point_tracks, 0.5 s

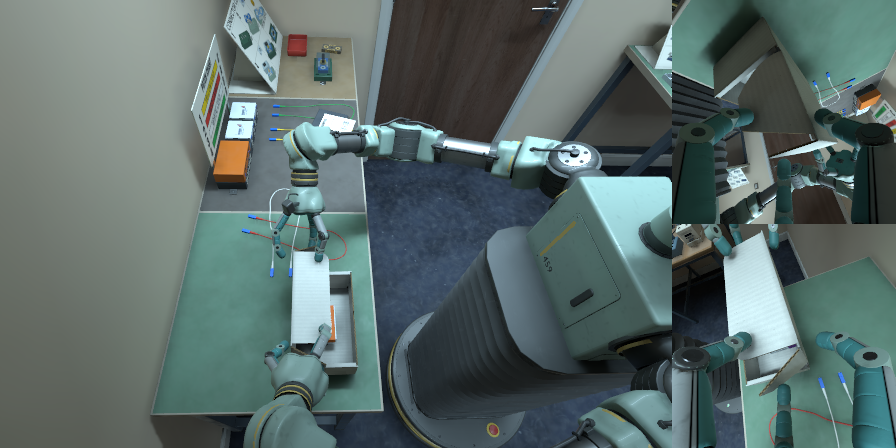R -73 62 818, -3 98 20, -70 -16 70, 82, tips 0 -49 147, 42 24 147, -43 25 146. L -53 243 695, 7 -15 99, -99 -10 6, 79, tips 0 47 147, 41 -23 146, -41 -24 147. Base. Camera 1774, 4 -55 -83
0: (303.4, 197.7, 0.794)
1: (317.7, 255.0, 0.782)
2: (289.4, 245.4, 0.853)
3: (0.000, -0.049, 0.147)
4: (0.042, 0.024, 0.147)
5: (-0.043, 0.025, 0.146)
10: (296.8, 385.3, 0.576)
11: (282.6, 345.6, 0.697)
12: (332.9, 351.5, 0.692)
13: (0.000, 0.047, 0.147)
14: (0.041, -0.023, 0.146)
15: (-0.041, -0.024, 0.147)
base: (0.000, 0.000, 0.000)

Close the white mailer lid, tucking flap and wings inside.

0: (303.6, 199.3, 0.801)
1: (315.8, 255.6, 0.788)
2: (291.2, 247.8, 0.853)
3: (0.000, -0.045, 0.146)
4: (0.034, 0.020, 0.145)
5: (-0.035, 0.020, 0.147)
10: (298.4, 392.1, 0.591)
11: (286.6, 347.6, 0.708)
12: (324.9, 350.6, 0.707)
13: (0.000, 0.037, 0.146)
14: (0.030, -0.017, 0.146)
15: (-0.031, -0.017, 0.147)
